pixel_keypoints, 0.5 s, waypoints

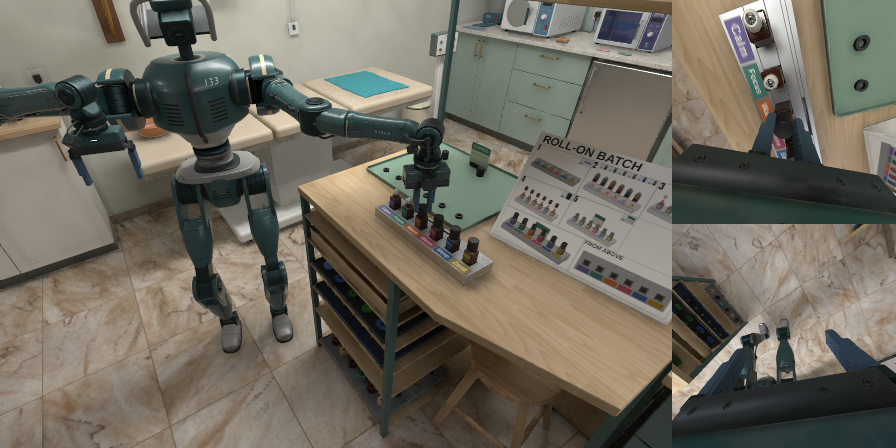R -554 -119 956, 4 80 60, -97 16 -16, 110. L 233 -46 1032, 5 80 60, 100 -7 1, 24. Base. Camera 685, -4 -80 -60

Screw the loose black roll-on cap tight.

R259360500 L589415501587476493582471507 B500500500
